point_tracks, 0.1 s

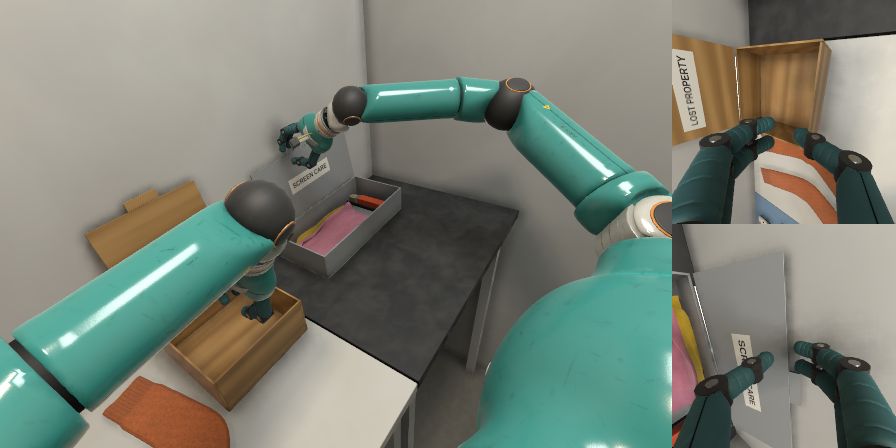R -109 -175 849, -59 23 78, -54 -83 -16, 22, tips 0 -20 145, 12 19 146, -12 19 147. L -150 120 536, -31 55 77, 73 66 -18, 20, tips 0 19 146, 12 -18 147, -12 -18 147. Base. Camera 1392, -11 -81 -57
0: (317.2, 130.7, 0.756)
1: (295.2, 159.2, 0.853)
2: (285.7, 144.6, 0.846)
3: (0.000, -0.020, 0.145)
4: (0.012, 0.019, 0.146)
5: (-0.012, 0.019, 0.147)
10: (246.5, 264.9, 0.443)
11: (246.8, 309.5, 0.533)
12: (229.3, 291.6, 0.540)
13: (0.000, 0.019, 0.146)
14: (0.012, -0.018, 0.147)
15: (-0.012, -0.018, 0.147)
base: (0.000, 0.000, 0.000)

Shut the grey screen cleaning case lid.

0: (315.2, 133.1, 0.762)
1: (293.7, 161.2, 0.859)
2: (284.1, 146.6, 0.852)
10: (246.7, 264.9, 0.444)
11: (246.9, 309.5, 0.533)
12: (229.4, 291.6, 0.540)
